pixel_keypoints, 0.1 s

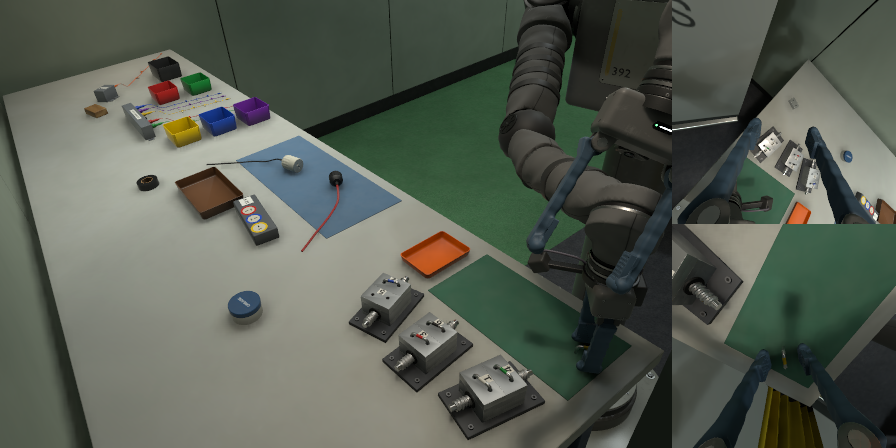R 394 195 759, 10 80 59, 25 -59 76, 43. L 249 34 494, -41 89 21, -87 -45 20, 70. Camera 667, -11 -80 -59

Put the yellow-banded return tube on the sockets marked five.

R768596506762706494736663499 L804387500
